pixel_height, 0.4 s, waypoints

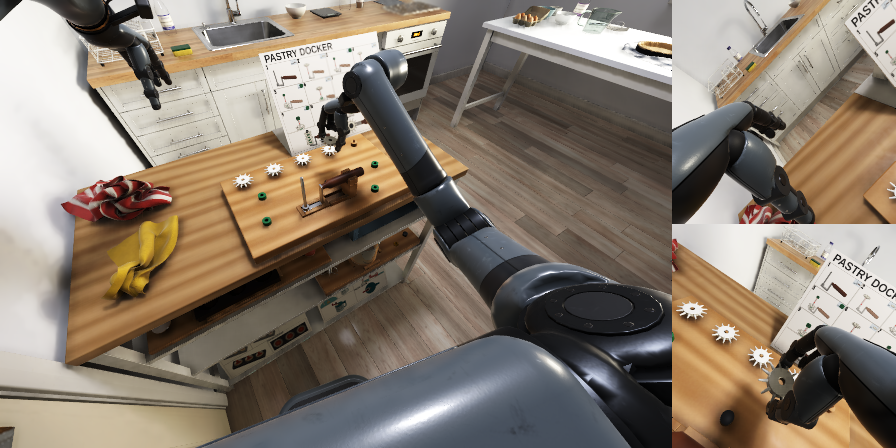R -12 383 580, -16 98 -10, -60 -1 80, 22, tips 16 19 123, 26 69 125, 6 45 66, -13 42 59. L -386 243 557, 0 100 0, 31 0 -95, 96, tips 17 13 122, 29 -106 123, 6 -107 125, -18 -107 121. Camera 523, 0 79 61, 100 0 0

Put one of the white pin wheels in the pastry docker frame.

R311148172502464497486t501507499i499492498m500500498r500501499 L157089280500500500500
